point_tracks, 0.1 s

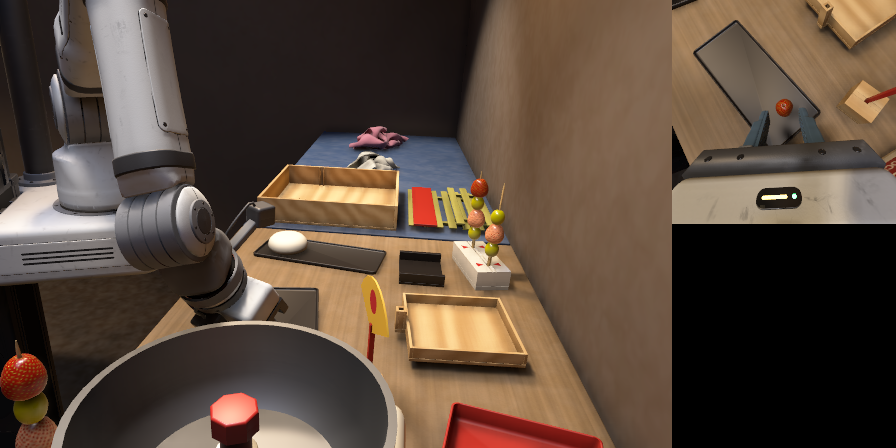R -85 141 618, 31 62 73, 82 21 -53, 42. Camera 411, 3 -94 -35
0: (219.8, 286.5, 0.531)
1: (247.5, 329.5, 0.634)
2: (285.1, 346.2, 0.602)

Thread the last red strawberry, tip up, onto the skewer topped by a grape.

0: (223.1, 290.3, 0.536)
1: (250.1, 332.4, 0.640)
2: (287.5, 349.0, 0.607)
